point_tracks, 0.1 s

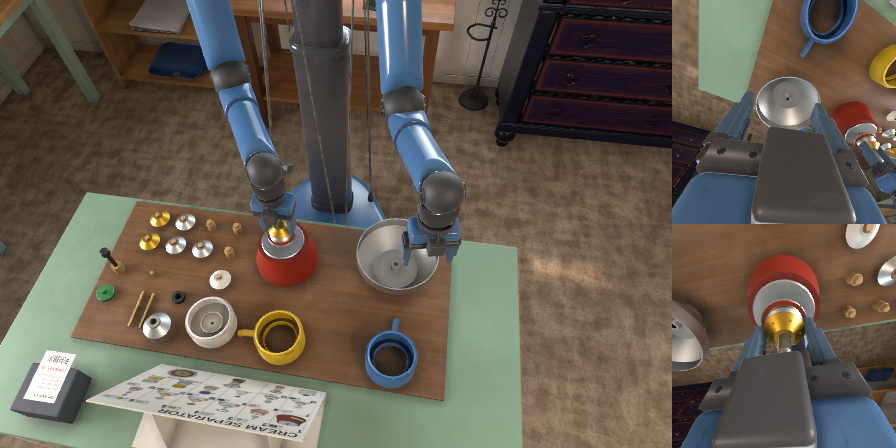R -142 7 1216, 4 54 84, -98 -13 13, 57. L 193 68 1030, 4 55 84, -100 8 -1, 83. Base. Camera 1197, -4 -55 -84
0: (270.9, 197.8, 1.115)
1: (293.1, 227.8, 1.211)
2: (263.4, 223.8, 1.221)
10: (433.7, 224.1, 0.930)
11: (402.0, 256.8, 1.030)
12: (450.2, 253.1, 1.031)
base: (0.000, 0.000, 0.000)

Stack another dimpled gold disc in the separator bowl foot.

0: (271.6, 200.6, 1.124)
1: (291.7, 230.0, 1.221)
2: (266.0, 226.6, 1.229)
10: (433.7, 224.2, 0.930)
11: (402.0, 256.9, 1.030)
12: (450.2, 253.2, 1.031)
